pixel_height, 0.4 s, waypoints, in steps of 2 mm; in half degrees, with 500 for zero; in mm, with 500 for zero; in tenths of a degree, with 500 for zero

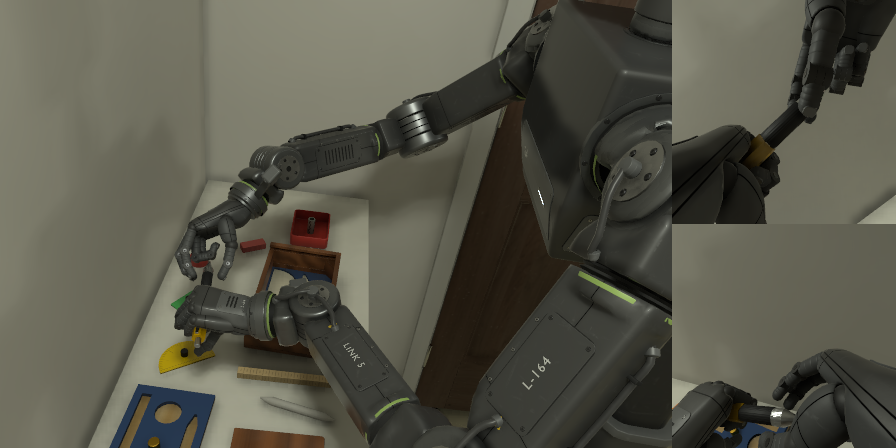R -122 553 633, 8 59 -81, -100 3 -8, 29, tips 13 19 104, 20 60 105, 5 60 105, -8 34 55, -18 33 50. L -145 603 574, -62 78 11, 78 63 -3, 17, tips -12 -5 100, 18 -34 53, 4 -34 55, -7 -32 54, -17 -29 43. Base. Camera 1516, 7 57 82, 99 -12 0

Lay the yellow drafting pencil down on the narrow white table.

R203279479562496525499t500500500i500500501r500500500l500500500 L182325456485490503501t499500500i498496502m503501496r497500491l499494505 B500500500
